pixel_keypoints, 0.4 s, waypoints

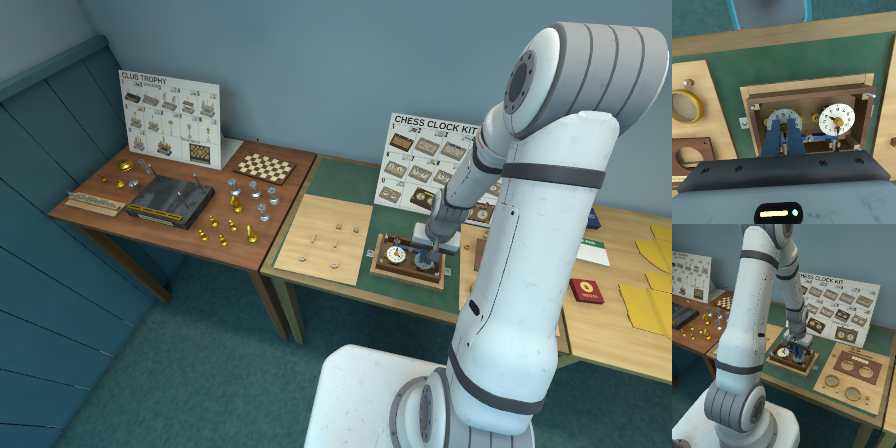R 251 97 809, 0 61 79, -96 -23 17, 9. Base. Camera 763, 0 -61 -79

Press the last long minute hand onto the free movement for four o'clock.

R600512498592551499585548497
